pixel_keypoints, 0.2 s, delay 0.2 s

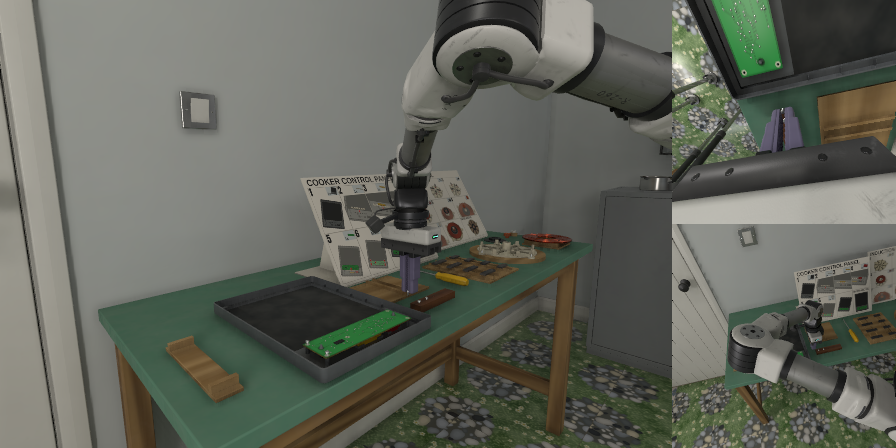R 147 123 742, 3 99 16, -67 -10 73, 5. Base. Camera 299, -2 -99 -16

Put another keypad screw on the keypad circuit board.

R549511439552606444544602439 B500500500
